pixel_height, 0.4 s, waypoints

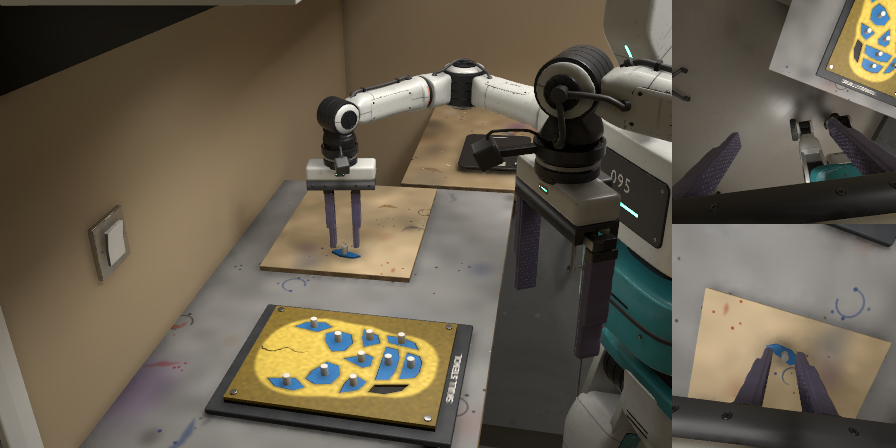R -23 731 1337, 0 100 0, -99 0 11, 34. L 214 490 713, 0 100 0, -24 0 97, 128. Base. Camera 779, -3 46 89, 100 6 0

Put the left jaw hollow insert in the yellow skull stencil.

R344246033500500500500 L553308289 B500500500
